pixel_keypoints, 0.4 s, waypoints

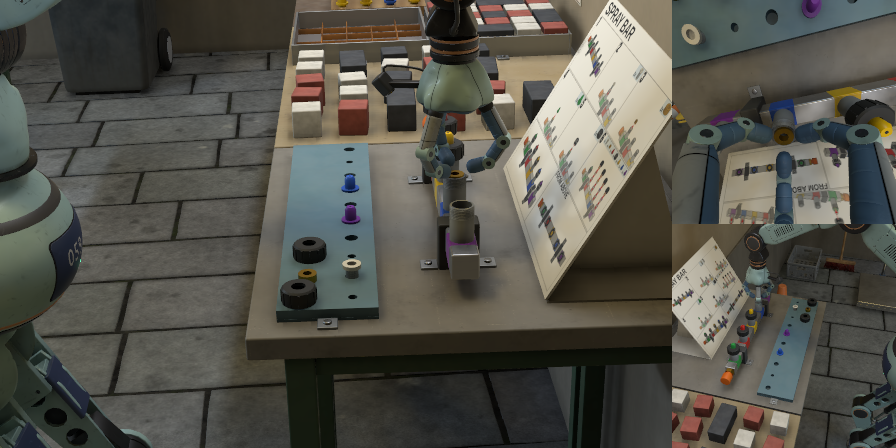R 152 -67 1428, 5 91 41, 67 -34 66, 28, tips 0 -22 132, 19 11 132, -19 11 132. Base. Camera 647, -4 -91 -41

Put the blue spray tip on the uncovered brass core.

R587235519576377517600360519t500500500i500500500m499501501 B500500500
